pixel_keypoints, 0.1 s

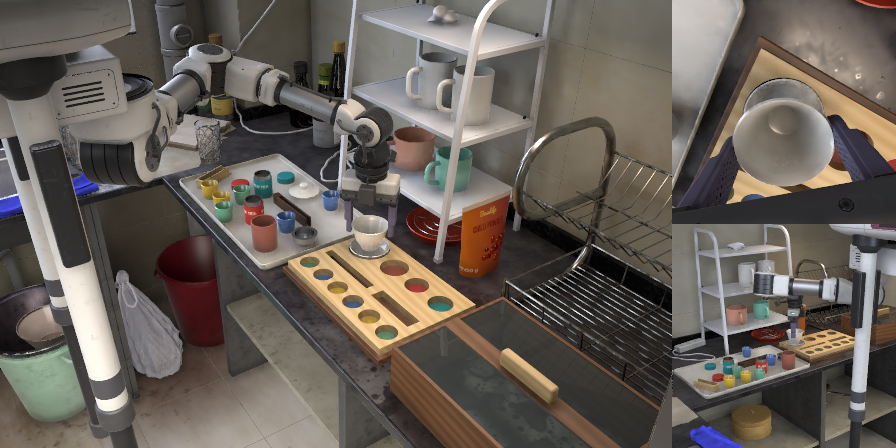R 72 7 1361, 1 86 51, 96 13 -23, 77. Base. Camera 784, -1 -86 -51

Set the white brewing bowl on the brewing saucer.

R534430502513502501554511503 B500500500
